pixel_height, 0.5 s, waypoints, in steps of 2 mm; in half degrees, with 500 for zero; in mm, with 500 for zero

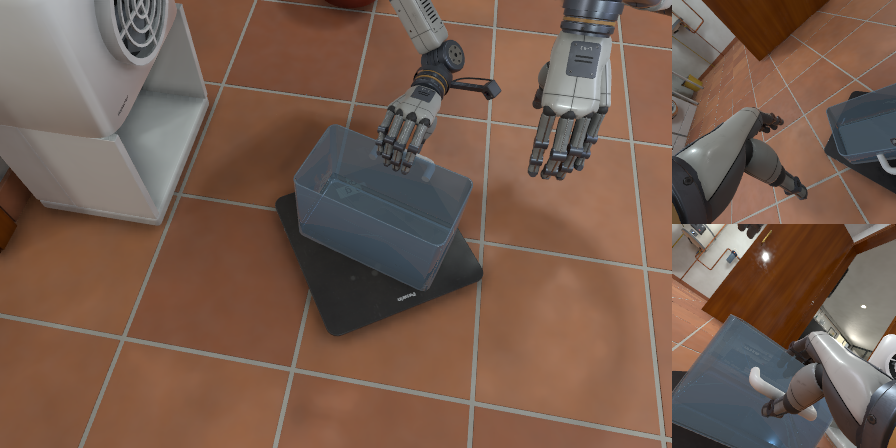R 115 758 560, -32 63 -70, -27 -77 -57, 48, tips 16 -5 124, 21 63 124, 3 53 125, -13 58 122, -28 70 109. L 271 581 481, 0 100 0, 18 0 98, 96, tips 15 12 123, 21 -106 124, 4 -106 125, -13 -107 122, -28 -104 102. Camera 920, 0 86 51, 100 0 0

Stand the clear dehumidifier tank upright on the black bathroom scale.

R403164081500500500548t499493498i500543500m500552499r500545499l500535493 L538133170
